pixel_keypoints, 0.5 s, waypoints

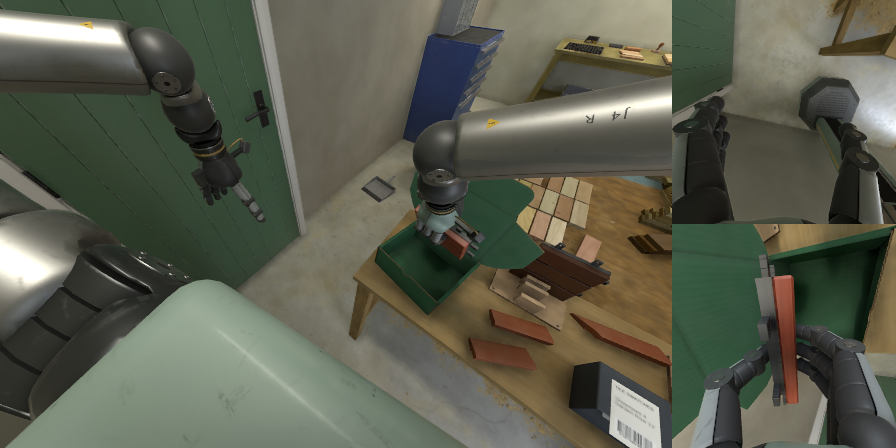R 262 2 559, 40 31 86, -70 72 6, 22, tips 0 -21 145, 23 19 146, 0 19 146, -23 19 146. L -247 -47 558, 0 63 77, 86 39 -32, 126, tips 0 76 145, 23 -74 147, 0 -74 147, -23 -74 147. Base. Camera 671, 0 -63 -77

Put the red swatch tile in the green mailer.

R594510676598522646591532644t500521491i500488496m500487496r500487496 L381410498423487499381455499 B500500500
